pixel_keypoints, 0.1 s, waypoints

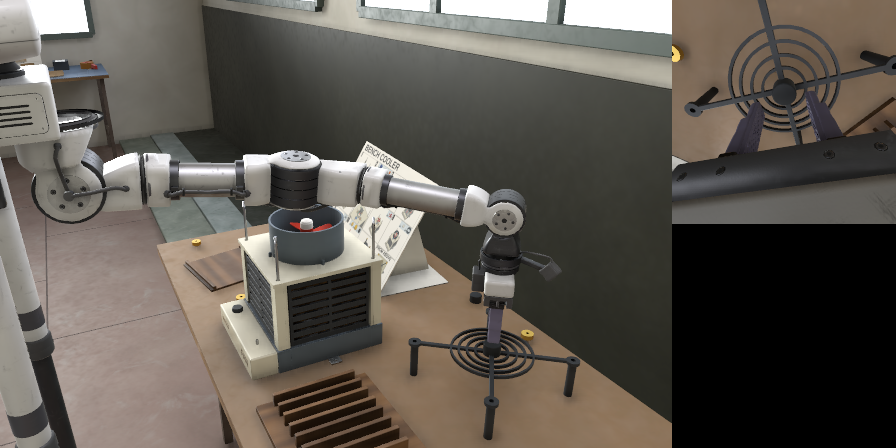R 286 186 1066, 2 92 40, -24 39 -89, 49. Base. Camera 725, -2 -92 -40

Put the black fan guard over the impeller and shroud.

R659587512655657511655690512 B500500500
